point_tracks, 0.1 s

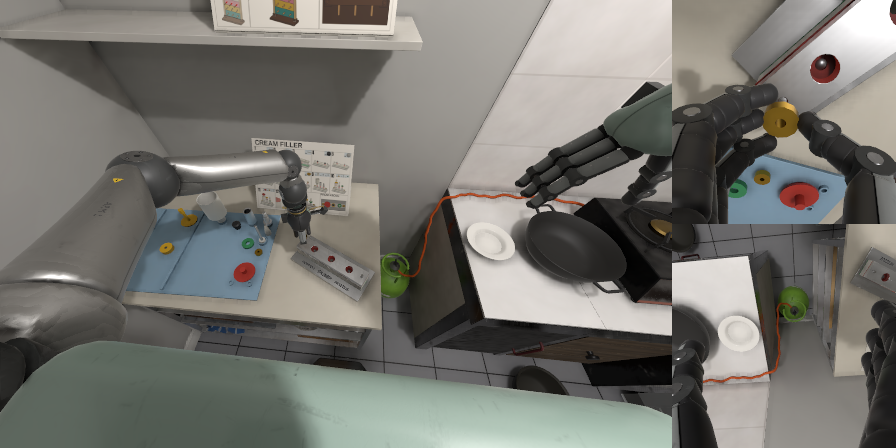R 377 -48 342, 0 60 80, -99 -8 6, 126, tips 0 -75 145, 23 74 147, 0 74 147, -23 74 147. L -120 44 810, 0 60 80, 21 78 -59, 24, tips 0 19 144, 23 -14 145, 0 -23 147, -23 -12 144. Base. Camera 1606, 0 -60 -80
0: (677.9, 113.5, 0.246)
1: (633.2, 194.9, 0.338)
2: (531.5, 187.9, 0.347)
3: (0.000, -0.075, 0.145)
4: (0.023, 0.074, 0.147)
5: (0.000, 0.074, 0.147)
6: (-0.023, 0.074, 0.147)
10: (297.5, 214.1, 0.715)
11: (302.7, 240.2, 0.797)
12: (301.2, 230.2, 0.824)
13: (0.000, 0.019, 0.144)
14: (0.023, -0.014, 0.145)
15: (0.000, -0.023, 0.147)
16: (-0.023, -0.012, 0.144)
base: (0.000, 0.000, 0.000)

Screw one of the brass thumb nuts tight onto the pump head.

0: (678.1, 113.6, 0.246)
1: (633.3, 194.9, 0.338)
2: (531.7, 188.0, 0.347)
10: (297.4, 214.3, 0.714)
11: (302.4, 238.7, 0.801)
12: (301.3, 232.0, 0.819)
13: (0.000, 0.011, 0.141)
15: (0.000, -0.008, 0.142)
16: (-0.023, -0.013, 0.145)
